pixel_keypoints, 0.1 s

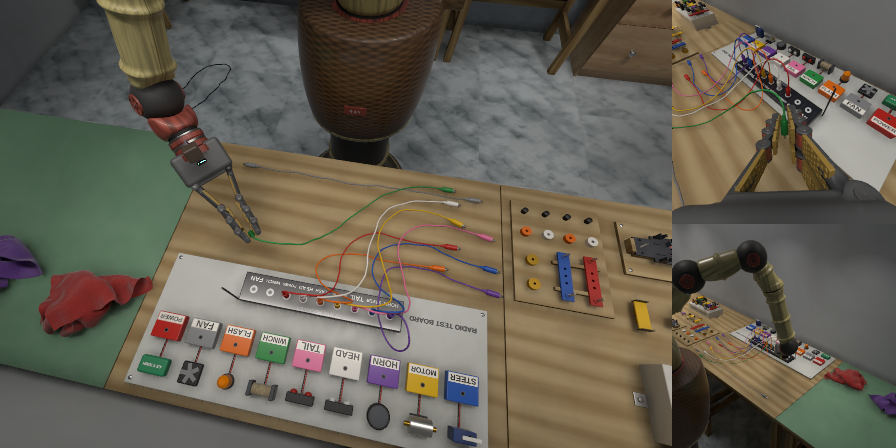R -174 11 615, 48 83 29, -80 55 -23, 11. Base. Camera 680, -1 -42 -91

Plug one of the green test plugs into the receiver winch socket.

R394460501424544461415549468 B500500500
